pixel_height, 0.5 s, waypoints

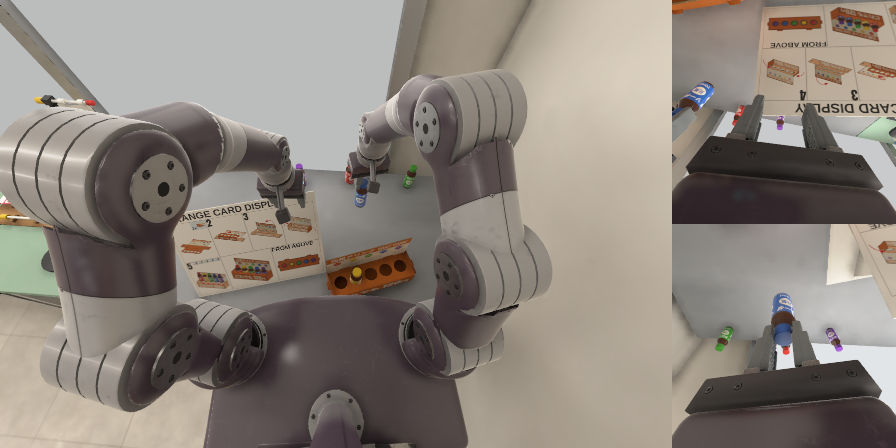R 77 589 472, -4 99 16, -98 0 -21, 25. L -117 550 380, 1 98 21, -100 1 1, 54. Base. Camera 864, 0 87 50, 100 0 0

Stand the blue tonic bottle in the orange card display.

R397229290499508500487 L289200315500500500500
